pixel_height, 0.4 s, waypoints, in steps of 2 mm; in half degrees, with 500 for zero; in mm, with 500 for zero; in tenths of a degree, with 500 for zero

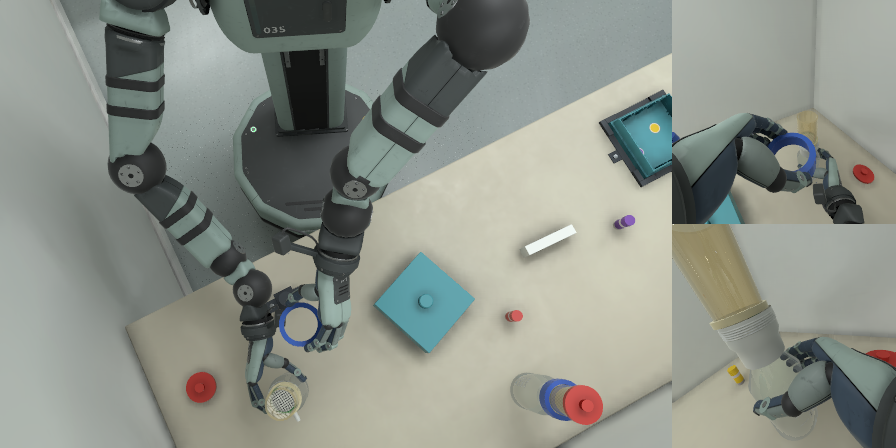R -83 1045 -90, 70 35 -63, -67 1 -74, 63, tips 13 2 105, 18 77 106, 3 78 105, -11 77 102. L -47 842 30, -58 76 -30, -45 0 89, 59, tips 13 -6 105, 17 -77 106, 3 -78 105, -11 -74 102. Base. Camera 1906, 1 98 21, 100 -1 0

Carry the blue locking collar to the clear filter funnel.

R285392430500500500485t501527498i499485500m500493500r500495500 L288326531499502500485t500479497i500511501m500511499r500503500 B500500500
